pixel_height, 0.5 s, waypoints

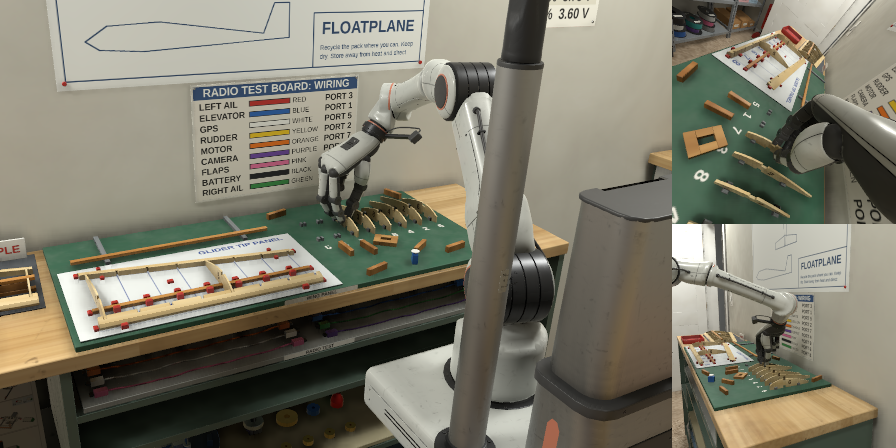R 42 624 1511, -3 100 -2, -88 -3 -47, 0, tips 21 56 177, 34 77 178, 9 77 178, -14 57 90, -30 55 81. Camera 669, 2 40 92, 100 -4 0

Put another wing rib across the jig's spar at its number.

R335198093500500501500t501507498i500496499m500495498r500501495l500502495
